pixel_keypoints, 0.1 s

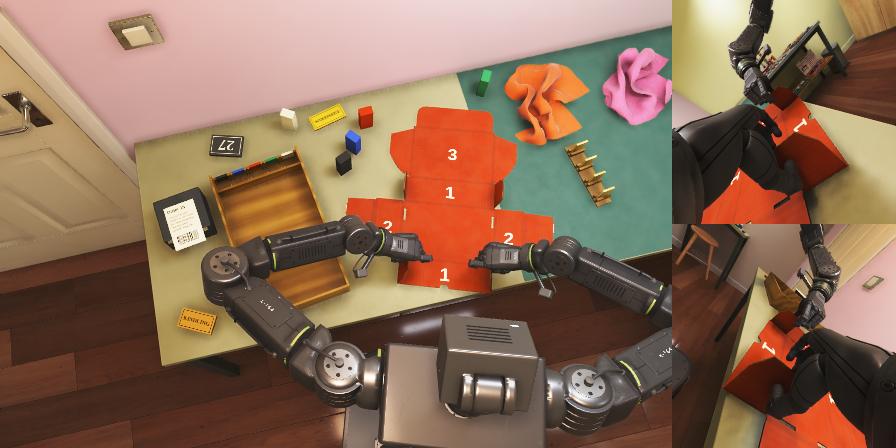R 348 106 1424, -21 27 94, -96 -21 -16, 23, tips 13 14 91, 13 64 91, 5 37 62, -8 34 56, -18 33 50. L 184 89 1436, 30 32 90, -95 2 32, 23, tips 13 -15 90, 13 -64 91, 5 -37 62, -8 -34 55, -18 -33 50. Base. Camera 1448, -5 -31 -95

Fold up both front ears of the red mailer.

R656552516640569514626565514t500501500i500500500m500500500r500500500l500500500 L575539513579559511593559512t500500501i500500500m500500500r500500500l500500500 B500500500
